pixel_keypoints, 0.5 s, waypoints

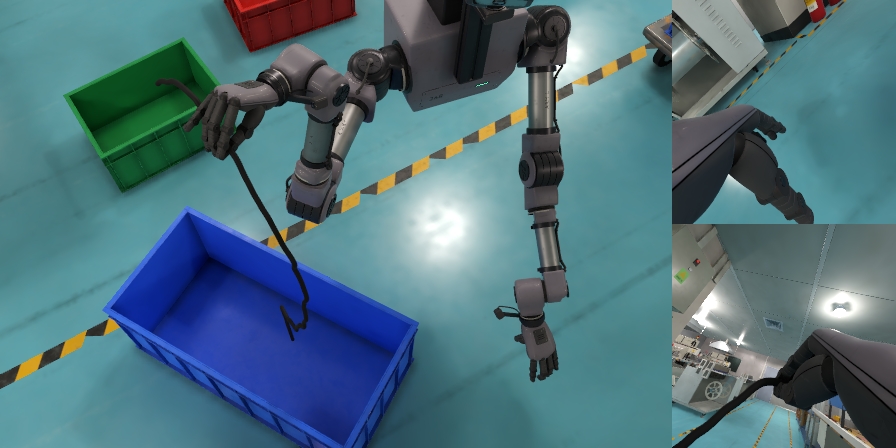R -186 -119 1047, -43 90 -2, -48 -25 -84, 0, tips 16 42 124, 21 50 126, 5 44 124, -11 48 122, -36 85 110. L 523 366 1771, 6 51 86, -30 -81 50, 96, tips 15 12 123, 26 -105 124, 5 -106 125, -16 -106 122, -40 -102 103. Base. Camera 1956, -6 -51 -86

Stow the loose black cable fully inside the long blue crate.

R457408610436496634428495632t504532483i498479490m500494496r500500500l499502499 L697674500 B500500500
